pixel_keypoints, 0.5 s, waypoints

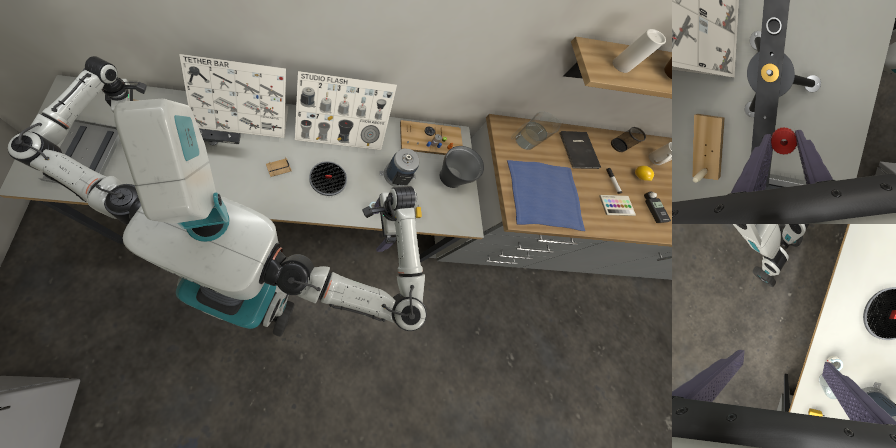R 147 20 1049, -12 35 93, -7 -94 34, 128. L -740 -375 1149, -12 35 93, 22 92 -31, 38. Base. Camera 1218, 12 -35 -93

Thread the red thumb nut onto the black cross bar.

R550489499543539500538479499 L290318500307360501307344498 B501500507
